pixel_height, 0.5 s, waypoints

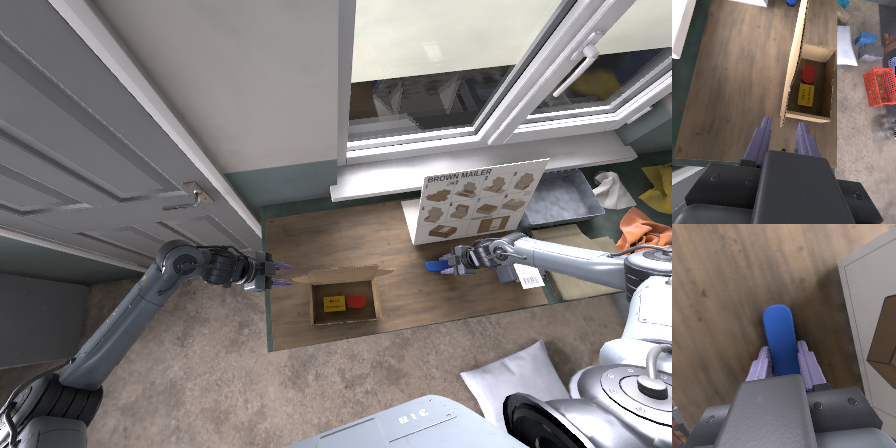R 407 936 197, -24 97 4, -2 -5 100, 38. L -146 735 125, 57 82 4, 9 -1 -100, 36. Base. Head -17 69. Camera 964, 0 93 36, 100 0 0

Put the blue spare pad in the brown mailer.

R447263060500500500462 L285274229499499501500 B500500500
